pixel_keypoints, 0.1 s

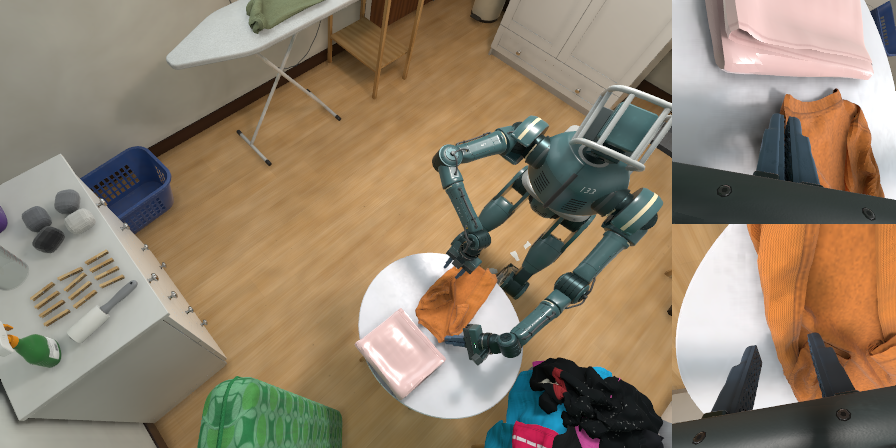R 437 174 1455, -18 58 79, 68 66 -32, 44. L 401 412 1375, -72 13 68, -23 -97 -6, 3. Base. Camera 2134, 2 -47 -88

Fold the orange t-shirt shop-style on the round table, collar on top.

R628543500607560500620577500 L644675500610669500612674500 B500500500
